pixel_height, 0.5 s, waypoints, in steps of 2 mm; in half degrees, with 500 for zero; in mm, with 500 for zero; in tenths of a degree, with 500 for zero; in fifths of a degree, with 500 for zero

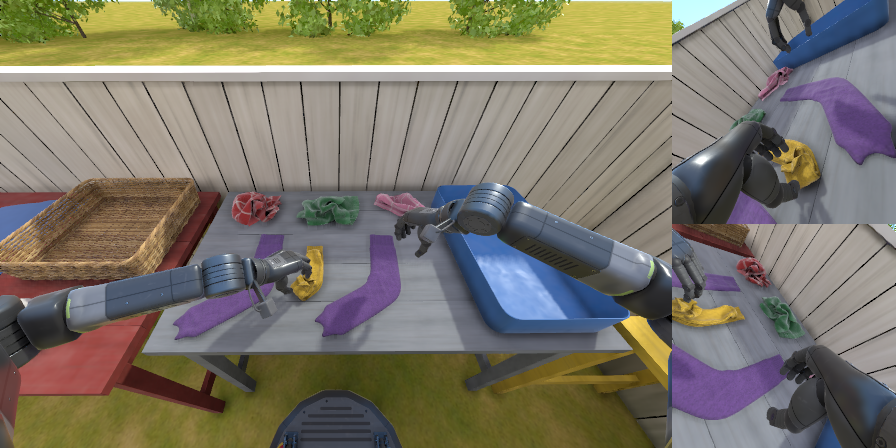R 192 454 375, 0 100 0, -50 0 87, 50, tips 15 14 125, 21 80 125, 4 79 125, -13 80 122, -27 82 109. L -104 540 314, 12 98 13, -68 18 -71, 44, tips 15 -18 124, 21 -77 125, 4 -77 125, -12 -78 122, -28 -80 109. Base. Head 0 43. Camera 1386, 0 71 70, 100 0 0

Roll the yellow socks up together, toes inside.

R408243466500500500501t500500500m500500500l500500500 L297290403513503487502t500502500i500499501m500500500r500500500l500500500 B500500500
